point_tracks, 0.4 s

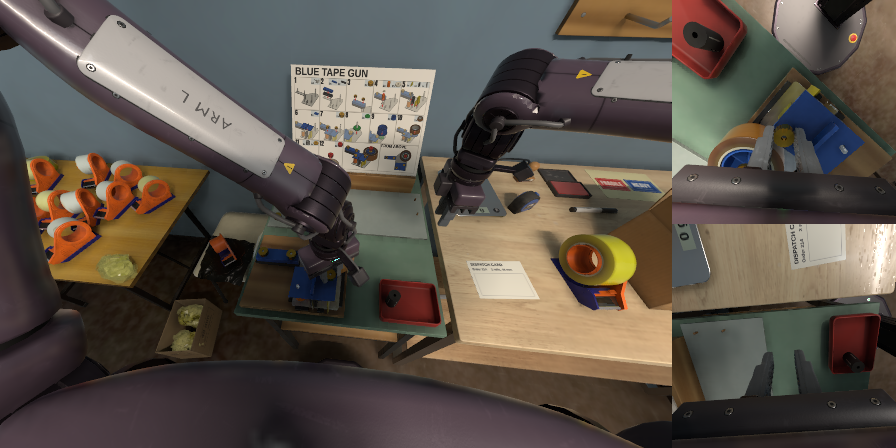R 248 -19 522, 1 61 80, -10 79 -60, 25. L -13 114 513, 0 60 80, -87 39 -30, 24. Base. Head 6 53. Camera 1438, 0 -60 -80
0: (464.8, 174.8, 0.427)
1: (439.6, 207.6, 0.536)
2: (443.2, 222.3, 0.509)
10: (328.1, 245.2, 0.418)
11: (321.0, 277.2, 0.507)
12: (337.7, 268.4, 0.520)
base: (0.000, 0.000, 0.000)
head: (0.099, 0.918)

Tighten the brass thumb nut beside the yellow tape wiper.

0: (464.9, 175.0, 0.427)
1: (439.7, 207.7, 0.536)
2: (443.3, 222.5, 0.509)
10: (328.3, 245.3, 0.418)
11: (316.9, 271.5, 0.516)
12: (342.3, 274.2, 0.511)
head: (0.101, 0.918)
